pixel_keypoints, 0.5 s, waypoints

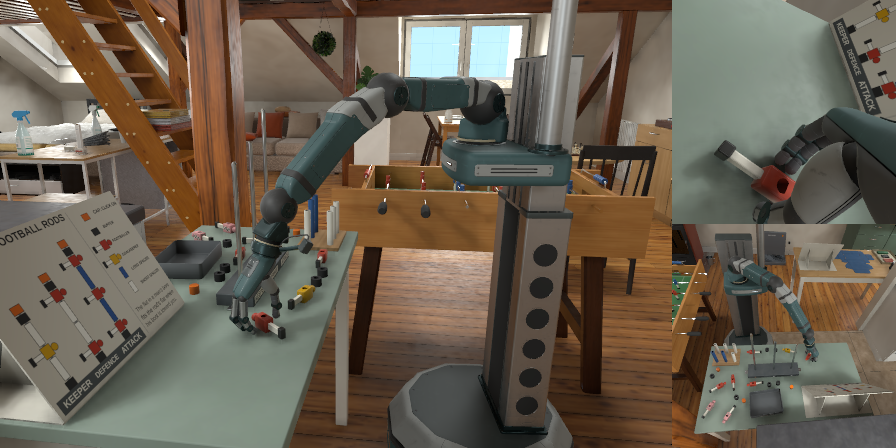R -150 198 1029, 21 88 42, -77 42 -48, 43, tips 15 18 124, 21 76 125, 4 76 125. Base. Camera 504, 0 -96 -28

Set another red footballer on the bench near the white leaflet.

R451425463449497480434512464t500503500i500498500m500499500
